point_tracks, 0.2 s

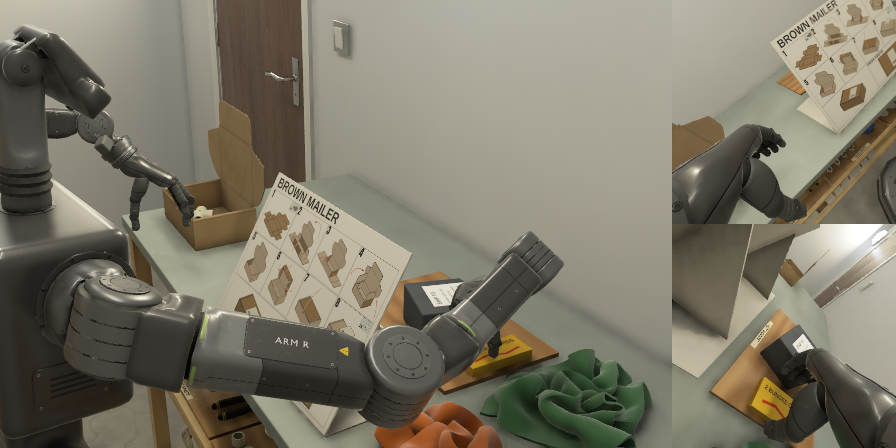R 231 184 1293, 9 86 51, -47 -41 78, 69, tips 15 5 124, 21 88 125, 4 89 126, -13 89 122, -28 89 109. L -344 -4 1549, 5 97 23, -97 9 -20, 81, tips 15 1 124, 21 -95 125, 4 -95 125, -13 -95 122, -27 -93 108. Base. Camera 1571, -1 -92 -39
0: (475.6, 275.1, 1.232)
1: (492.6, 349.8, 1.258)
2: (459.5, 321.5, 1.327)
3: (0.015, 0.005, 0.124)
4: (0.021, 0.088, 0.125)
5: (0.004, 0.089, 0.126)
6: (-0.013, 0.089, 0.122)
7: (-0.028, 0.089, 0.109)
10: (154.2, 160.4, 1.522)
11: (133.8, 223.3, 1.539)
12: (186.2, 218.5, 1.560)
13: (0.015, 0.001, 0.124)
14: (0.021, -0.095, 0.125)
15: (0.004, -0.095, 0.125)
16: (-0.013, -0.095, 0.122)
17: (-0.027, -0.093, 0.108)
base: (0.000, 0.000, 0.000)

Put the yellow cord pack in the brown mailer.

0: (475.8, 279.6, 1.238)
1: (492.8, 353.8, 1.265)
2: (459.4, 325.5, 1.334)
10: (154.2, 160.4, 1.522)
11: (133.8, 223.3, 1.539)
12: (186.3, 218.5, 1.560)
13: (0.015, 0.002, 0.124)
14: (0.021, -0.094, 0.125)
15: (0.004, -0.094, 0.125)
17: (-0.027, -0.096, 0.107)
